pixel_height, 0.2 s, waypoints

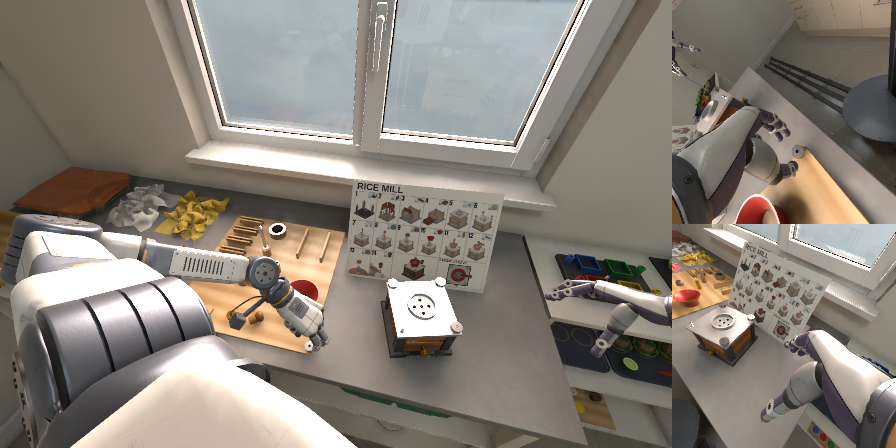R 469 531 278, -43 90 -8, -17 0 99, 96, tips 15 -12 123, 21 106 124, 4 106 125, -13 107 122, -28 104 102. L -71 693 317, 5 100 3, -88 3 47, 40, tips 14 -19 124, 24 -74 125, 7 -75 125, -10 -40 66, -21 -39 59. Base. Camera 754, 0 69 72, 100 0 0

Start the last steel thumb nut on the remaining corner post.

R573320223t500500500i500500500r500500500l500500500 L307338058499500501500t500501500i500500500m500499500r500500500l500500500 B500500500
